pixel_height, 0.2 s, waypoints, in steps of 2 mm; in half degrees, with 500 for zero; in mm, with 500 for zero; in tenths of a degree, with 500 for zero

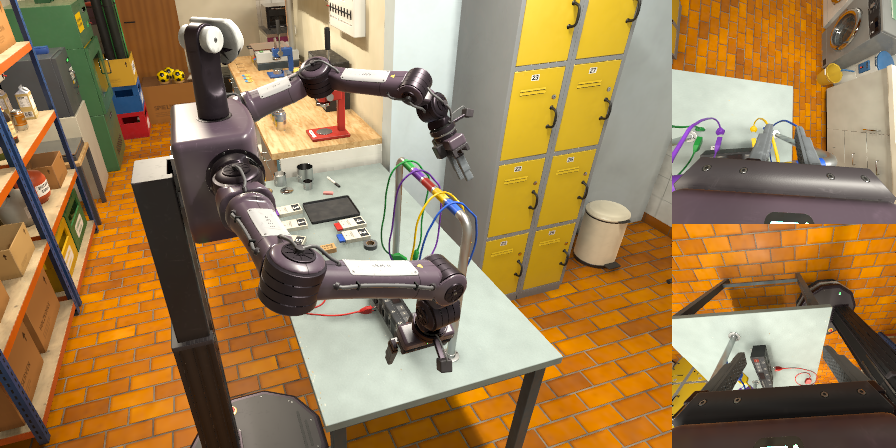R 150 806 741, -11 93 36, -95 0 -31, 110. L 337 581 1168, 46 87 -19, 22 -32 -92, 30. Base. Camera 1873, -2 53 85, 100 3 0

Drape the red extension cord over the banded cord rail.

R413350534500500500500 L453166658493502503527 B500500500
